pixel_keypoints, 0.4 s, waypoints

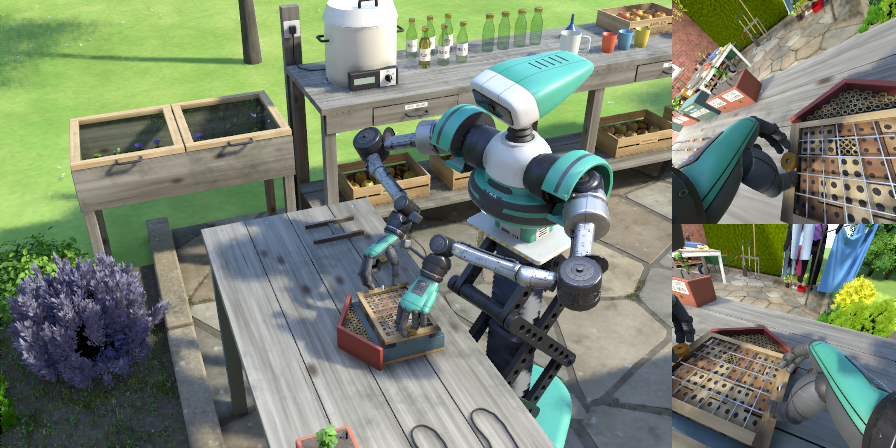R 127 162 1974, 12 99 2, -95 12 -28, 52, tips 16 13 125, 24 80 125, 6 80 125, -10 40 66, -21 39 60. L 188 257 1806, 3 85 52, 67 -41 62, 34, tips 15 -23 124, 23 -71 125, 6 -71 126, -10 -41 66, -21 -39 60. Base. Camera 1263, -4 -85 -52

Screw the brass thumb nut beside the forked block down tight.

R540525502558587502531592501t494497499i500500500m500500501r500501500l500500501 L575595500578647498568659503t500494500i501507500m500508499r500500499l500500500 B500500500
